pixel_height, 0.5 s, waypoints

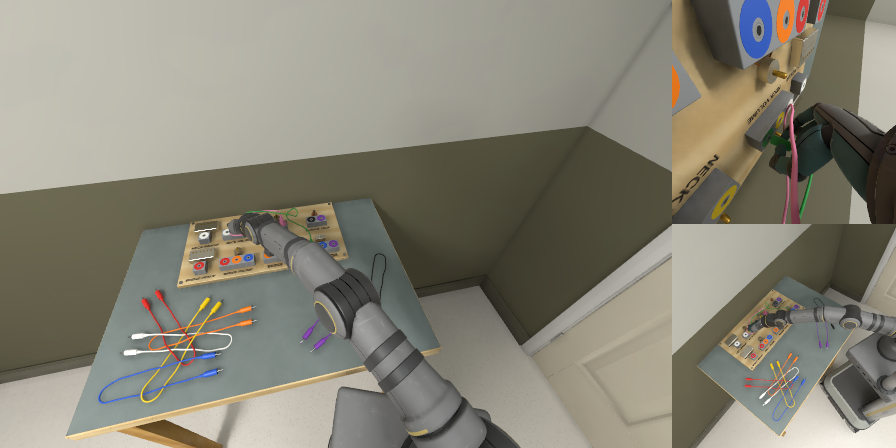R -273 603 597, 4 57 82, -100 9 -2, 1, tips 15 29 89, 16 48 92, 5 37 53. Base. Camera 654, 0 71 70, 100 0 0

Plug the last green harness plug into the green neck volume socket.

R249227031500500499499t503521487i505479483m500500500 B500500500
